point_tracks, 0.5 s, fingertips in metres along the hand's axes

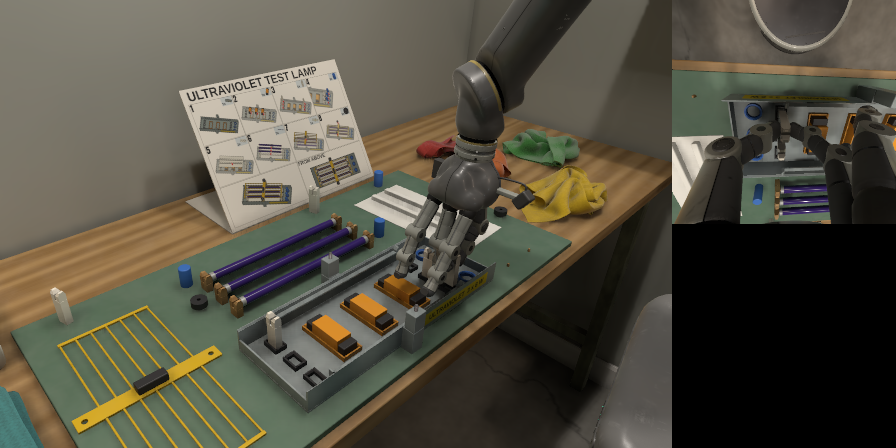R 193 54 867, -7 89 46, -73 27 -63, 5, tips 0 -14 175, 30 103 173, 0 14 177, -30 95 176. Base. Camera 565, 1 -86 -50
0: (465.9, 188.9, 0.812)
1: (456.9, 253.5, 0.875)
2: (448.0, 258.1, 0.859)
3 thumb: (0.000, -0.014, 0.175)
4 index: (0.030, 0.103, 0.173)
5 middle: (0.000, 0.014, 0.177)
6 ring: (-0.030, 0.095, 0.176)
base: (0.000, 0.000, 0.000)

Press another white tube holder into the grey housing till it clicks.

0: (464.9, 196.4, 0.824)
1: (454.9, 260.8, 0.883)
2: (447.9, 264.4, 0.871)
3 thumb: (0.000, 0.012, 0.161)
4 index: (0.030, 0.107, 0.171)
5 middle: (0.000, -0.026, 0.153)
